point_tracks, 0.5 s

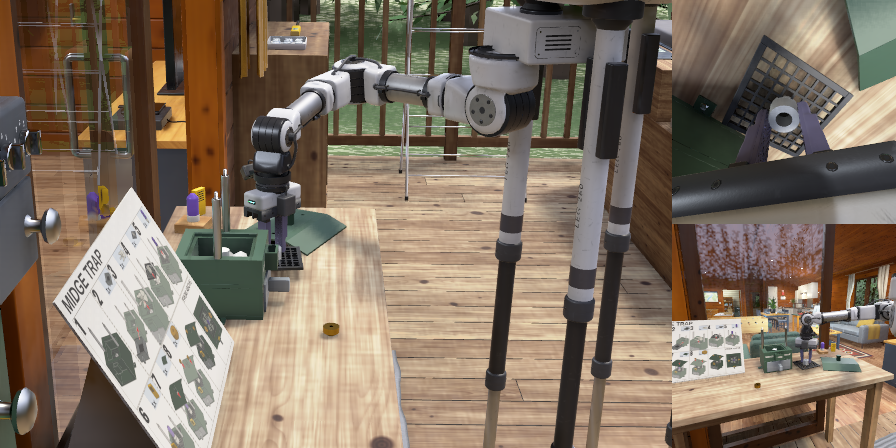R -121 46 1820, -2 94 34, 63 -25 73, 31. Base. Camera 1504, 1 -94 -34
0: (271.7, 187.3, 1.779)
1: (262.9, 250.5, 1.801)
2: (280.9, 243.4, 1.838)
base: (0.000, 0.000, 0.000)

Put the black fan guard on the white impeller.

0: (272.0, 128.2, 1.740)
1: (268.5, 191.8, 1.773)
2: (276.2, 189.2, 1.788)
